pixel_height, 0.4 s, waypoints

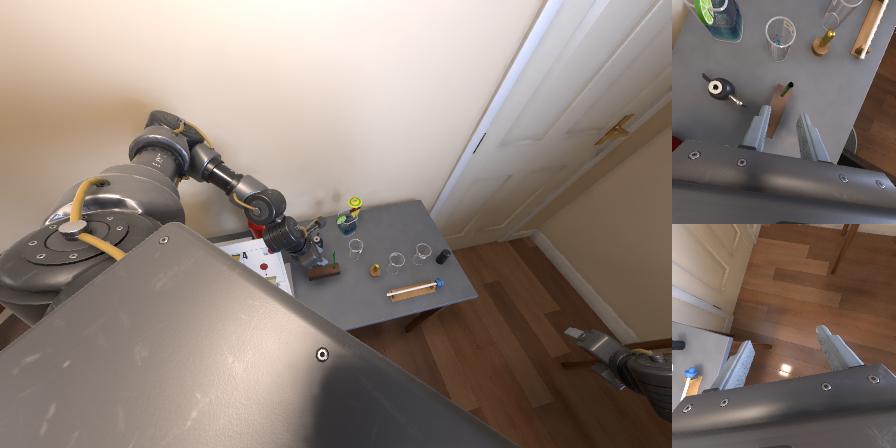R 590 584 64, 42 84 34, 63 0 -77, 81. L -48 648 335, 39 90 18, 42 0 -91, 35. Base. Head 32 54. Camera 812, 0 81 58, 100 0 0

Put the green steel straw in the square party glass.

R593349227500500500500 L332254138500500499494 B500500500 E500500
